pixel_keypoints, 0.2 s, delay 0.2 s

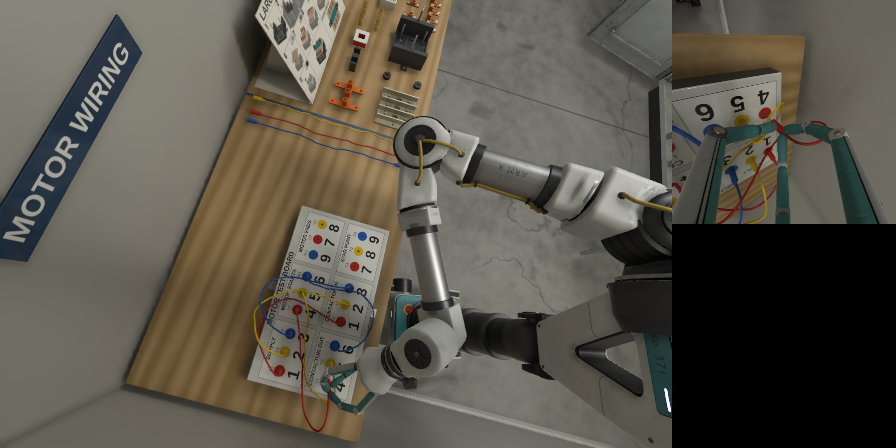R -14 374 673, -58 58 57, -50 30 -81, 10, tips 0 -19 199, 7 1 197, -7 1 196. Base. Camera 847, 12 -24 -96

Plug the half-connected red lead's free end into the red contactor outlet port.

R525722514494738509489750517t500500500i486498495m514499495 B500500500
